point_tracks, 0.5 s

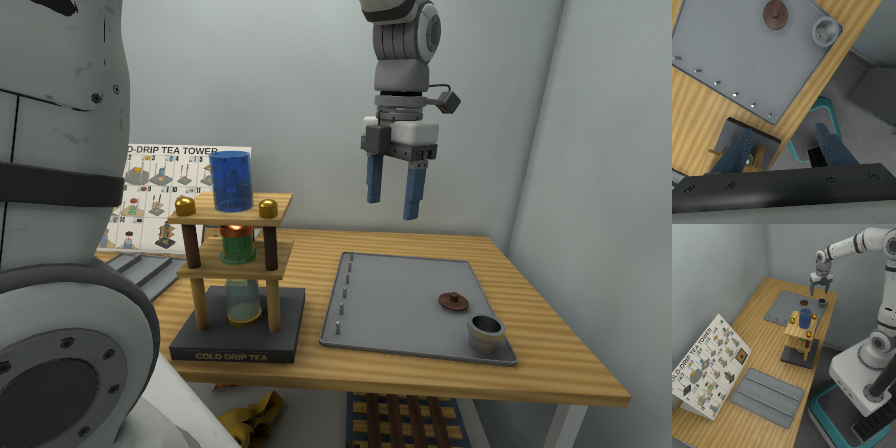R 84 -32 514, -3 93 37, 52 33 -79, 76. Base. Camera 414, 2 -93 -37
0: (397.7, 118.8, 0.470)
1: (371.2, 193.4, 0.552)
2: (412.4, 211.0, 0.476)
base: (0.000, 0.000, 0.000)

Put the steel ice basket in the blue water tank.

0: (465.2, 176.4, 0.490)
1: (429.4, 240.7, 0.571)
2: (480.5, 263.5, 0.498)
